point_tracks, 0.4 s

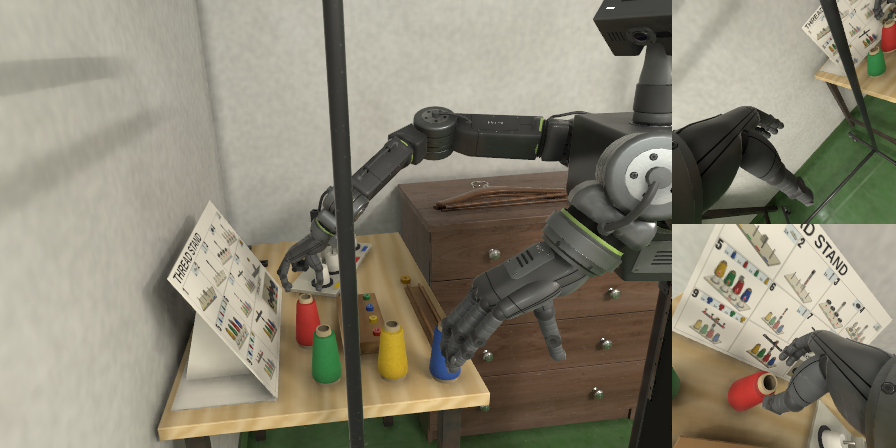R -68 128 1000, 6 93 35, -98 -1 19, 51, tips 12 7 105, 20 71 106, 5 71 105, -8 33 56, -18 33 50. L 162 122 467, 6 93 35, 99 -2 -11, 81, tips 13 10 103, 18 -89 104, 3 -90 105, -11 -90 102, -24 -88 86. Base. Camera 605, -6 -93 -35
0: (297.2, 231.0, 0.958)
1: (319.1, 285.4, 0.993)
2: (285.7, 284.3, 1.006)
3: (0.012, 0.007, 0.105)
4: (0.020, 0.071, 0.106)
5: (0.005, 0.071, 0.105)
6: (-0.008, 0.033, 0.056)
7: (-0.018, 0.033, 0.050)
10: (510.9, 234.6, 0.425)
11: (556.8, 349.7, 0.462)
12: (449.4, 348.9, 0.473)
13: (0.013, 0.010, 0.103)
14: (0.018, -0.089, 0.104)
15: (0.003, -0.090, 0.105)
16: (-0.011, -0.090, 0.102)
17: (-0.024, -0.088, 0.086)
base: (0.000, 0.000, 0.000)

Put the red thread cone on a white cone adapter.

0: (298.3, 239.9, 0.964)
1: (320.1, 293.6, 1.000)
2: (286.8, 292.4, 1.013)
3: (0.012, 0.008, 0.105)
10: (510.9, 234.5, 0.425)
11: (556.8, 349.7, 0.462)
12: (449.4, 348.9, 0.473)
